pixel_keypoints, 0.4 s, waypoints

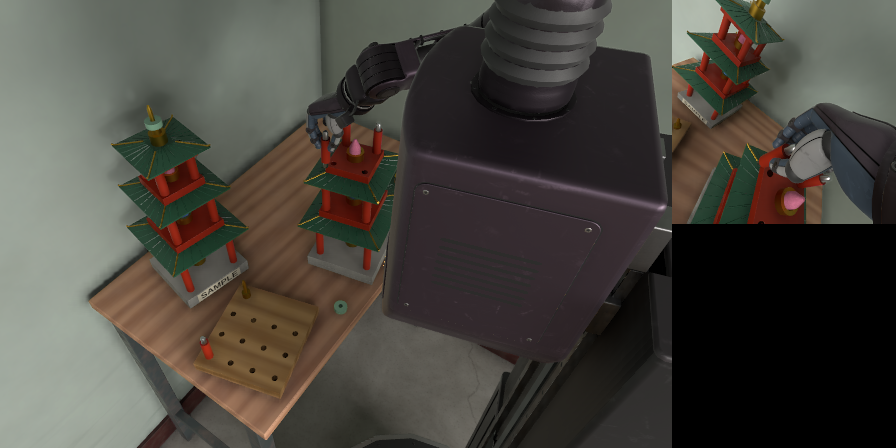R -19 -143 910, -1 67 74, -78 -47 41, 10, tips 12 27 104, 19 50 105, 5 51 105, -9 36 47, -18 35 43. Base. Camera 1703, 0 -68 -74

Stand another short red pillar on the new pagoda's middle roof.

R497281523501371524492363519t500510497i500496499m500495498r500500500l500500500 B500500500
